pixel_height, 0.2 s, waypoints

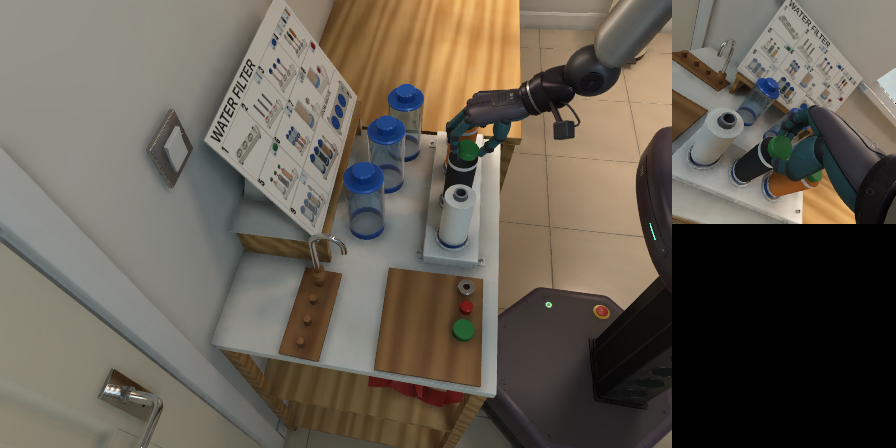R 190 666 618, -22 97 6, -95 -23 20, 31, tips 14 24 124, 23 70 125, 6 69 125, -10 43 56, -22 42 51. Base. Camera 868, -8 82 57, 100 9 0

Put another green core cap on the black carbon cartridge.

R466148198500500500484t501520495i499494499m500487495r500500500l500500500 B500499500
